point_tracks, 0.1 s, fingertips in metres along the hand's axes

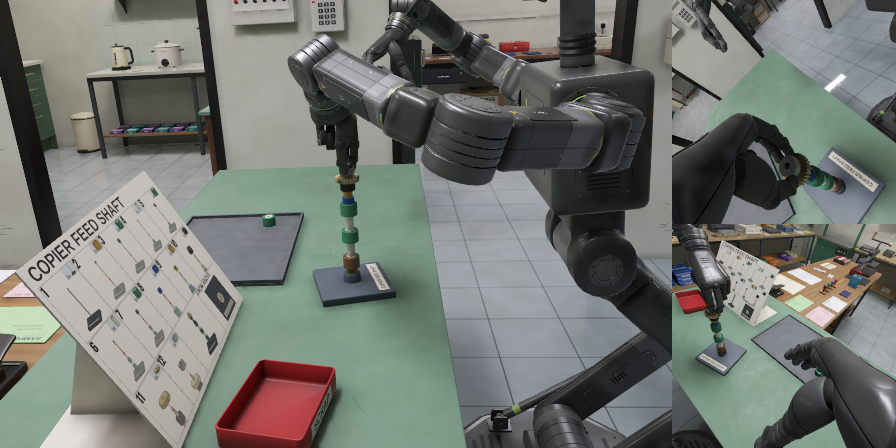R 116 -308 1368, 18 98 -6, -95 16 -28, 96, tips 15 -12 123, 21 106 124, 4 106 125, -13 107 122, -28 104 102. L 18 -105 1107, 6 93 36, -20 36 -91, 21, tips 15 -29 124, 24 -66 125, 6 -66 125, -10 -40 62, -21 -40 56. Base. Camera 540, -6 -93 -35
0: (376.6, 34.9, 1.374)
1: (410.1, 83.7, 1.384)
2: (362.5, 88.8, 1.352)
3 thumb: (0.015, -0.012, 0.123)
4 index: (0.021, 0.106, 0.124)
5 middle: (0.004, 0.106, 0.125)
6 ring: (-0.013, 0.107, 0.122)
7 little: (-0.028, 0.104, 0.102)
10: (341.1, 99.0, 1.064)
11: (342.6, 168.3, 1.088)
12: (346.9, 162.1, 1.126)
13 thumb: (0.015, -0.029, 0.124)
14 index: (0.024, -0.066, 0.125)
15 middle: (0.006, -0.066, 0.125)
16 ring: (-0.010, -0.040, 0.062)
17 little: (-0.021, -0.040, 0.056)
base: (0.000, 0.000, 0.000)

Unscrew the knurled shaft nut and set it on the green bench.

0: (376.8, 34.8, 1.374)
1: (410.3, 83.7, 1.384)
2: (362.7, 88.7, 1.351)
10: (341.6, 98.9, 1.064)
11: (345.3, 167.1, 1.094)
12: (344.2, 163.2, 1.119)
13 thumb: (0.016, -0.038, 0.121)
14 index: (0.023, -0.059, 0.124)
15 middle: (0.006, -0.061, 0.123)
16 ring: (-0.010, -0.040, 0.059)
17 little: (-0.021, -0.040, 0.054)
